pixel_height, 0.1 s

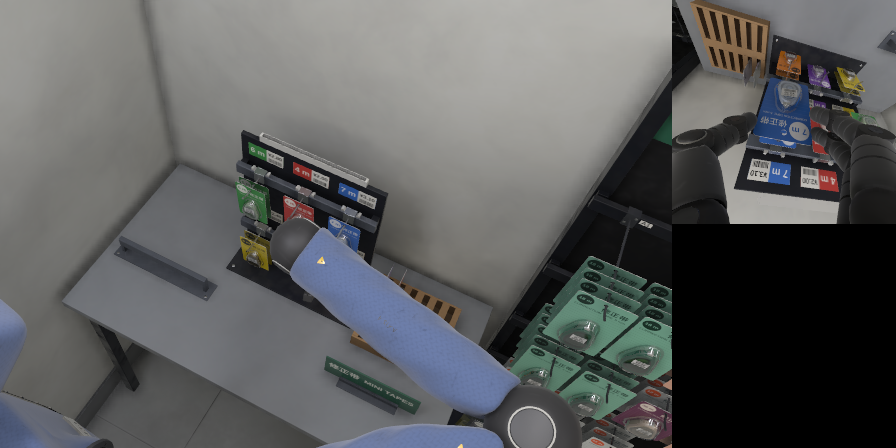R 73 1146 702, 21 83 52, -96 7 28, 69, tips 0 -47 176, 15 42 176, -15 47 177. Base. Camera 1533, 6 82 56, 100 -8 0

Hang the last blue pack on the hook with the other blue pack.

R328253382499504499485t500503500i500500501m500495500 B500500500
